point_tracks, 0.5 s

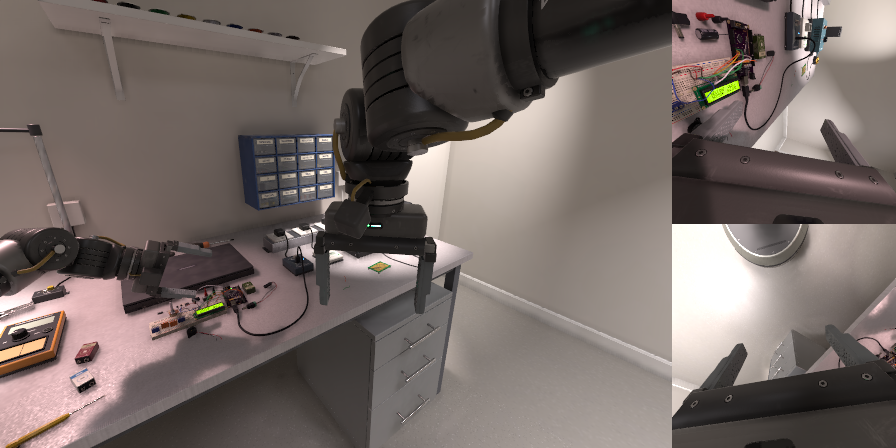R 45 94 362, 0 94 33, -99 -5 14, 110. L -330 120 675, 80 24 55, 44 -86 -25, 110. Camera 1219, 0 -94 -33
0: (374.3, 206.6, 0.323)
1: (422.3, 300.7, 0.353)
2: (320.6, 292.1, 0.372)
10: (138.0, 264.8, 0.608)
11: (206.0, 250.2, 0.658)
12: (188.9, 294.6, 0.691)

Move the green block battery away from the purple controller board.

0: (374.3, 206.7, 0.323)
1: (422.2, 300.9, 0.353)
2: (320.5, 292.2, 0.372)
10: (171.7, 247.0, 0.636)
11: (234.0, 258.3, 0.668)
12: (209.1, 270.8, 0.746)
